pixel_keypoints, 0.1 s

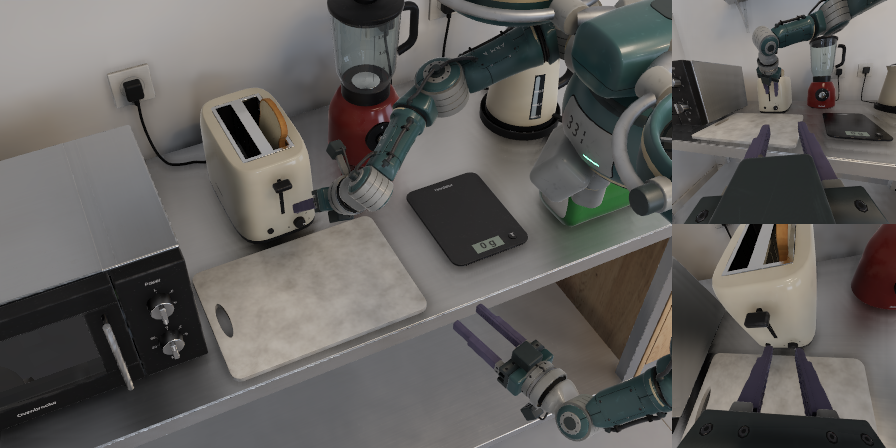R -51 -33 1488, -47 11 88, 87 -13 48, 32. L 222 157 1308, -61 -56 55, 79 -49 38, 40. Camera 1185, -3 -68 -73

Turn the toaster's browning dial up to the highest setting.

R502465518460480516485475516 L688714500
